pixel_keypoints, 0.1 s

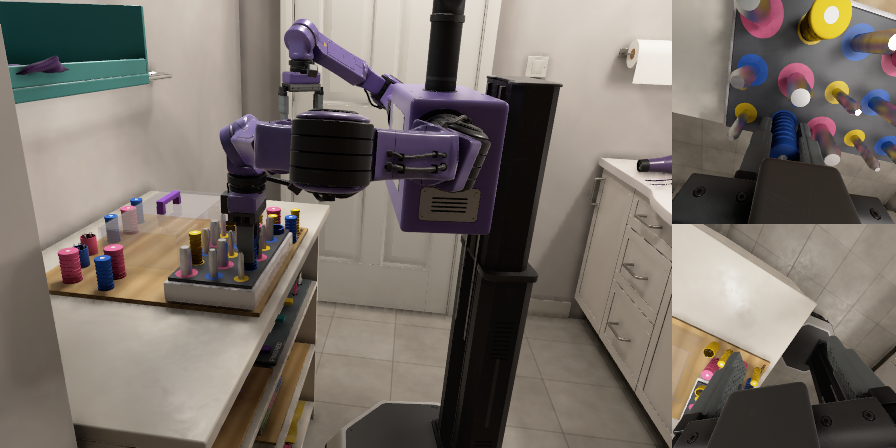R -97 -294 1384, -3 94 35, 84 -16 52, 94. L -163 53 936, -4 94 34, 8 -34 94, 28. Camera 1266, 4 -94 -34

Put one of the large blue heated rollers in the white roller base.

R465274500 L411450500417532508409551493
